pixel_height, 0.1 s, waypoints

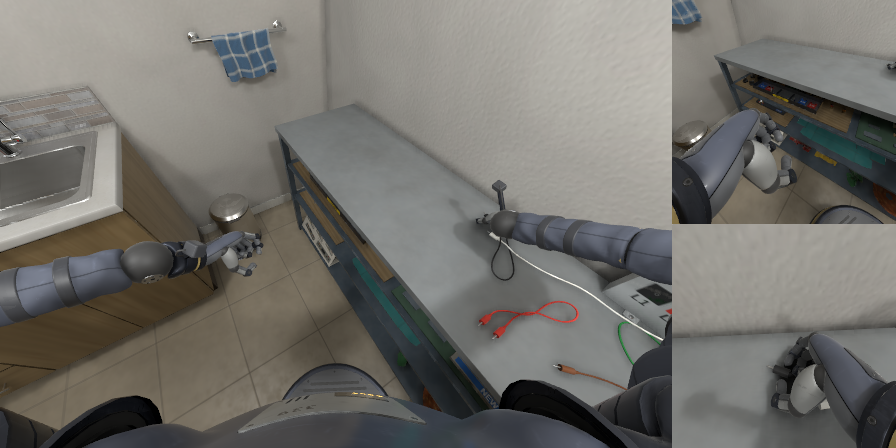R 513 595 488, -9 82 57, 99 0 16, 13, tips 17 27 107, 17 67 108, 6 44 74, -10 41 66, -21 39 60. L -194 506 280, 57 82 -8, -14 0 -99, 13, tips 17 -27 107, 17 -67 107, 7 -44 74, -10 -40 66, -22 -39 60. Base. Head -2 52. Camera 596, 0 79 62, 100 0 0

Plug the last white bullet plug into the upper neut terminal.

R485219000500499501499t500500500i499500500m500500500r500500499l500500499 L258260090500500500501t500500501i501500500m500500500r500500500l500500499 B500500500
